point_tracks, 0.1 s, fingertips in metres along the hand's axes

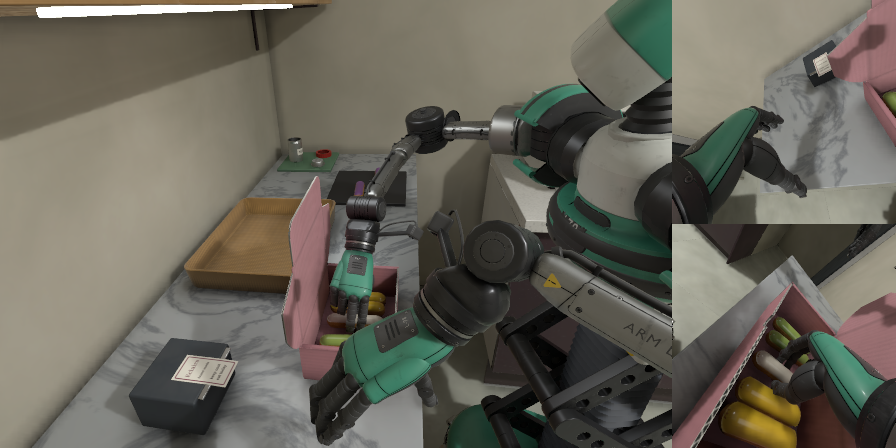R 40 190 775, -9 88 46, -17 45 -88, 23, tips 16 26 125, 24 65 126, 6 64 125, -10 41 60, -21 40 54. L 45 196 428, 5 87 48, 99 -9 7, 96, tips 15 12 123, 21 -106 124, 4 -106 125, -13 -107 122, -28 -104 102. Base. Camera 564, -5 -87 -48
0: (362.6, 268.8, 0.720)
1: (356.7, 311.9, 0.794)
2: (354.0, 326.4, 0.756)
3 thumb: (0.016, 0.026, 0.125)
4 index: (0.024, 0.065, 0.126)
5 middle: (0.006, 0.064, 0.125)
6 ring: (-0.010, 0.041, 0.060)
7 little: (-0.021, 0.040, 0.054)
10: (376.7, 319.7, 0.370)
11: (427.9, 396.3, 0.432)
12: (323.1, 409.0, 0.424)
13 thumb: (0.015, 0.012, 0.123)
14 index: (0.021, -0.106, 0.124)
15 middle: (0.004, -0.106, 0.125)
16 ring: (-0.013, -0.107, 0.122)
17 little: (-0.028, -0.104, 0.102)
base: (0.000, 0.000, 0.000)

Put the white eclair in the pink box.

0: (362.5, 268.1, 0.719)
1: (356.5, 311.3, 0.794)
2: (353.8, 325.7, 0.755)
3 thumb: (0.016, 0.025, 0.125)
4 index: (0.024, 0.066, 0.126)
5 middle: (0.006, 0.065, 0.125)
7 little: (-0.021, 0.040, 0.055)
10: (376.8, 319.6, 0.370)
11: (428.0, 396.2, 0.432)
12: (323.2, 408.9, 0.424)
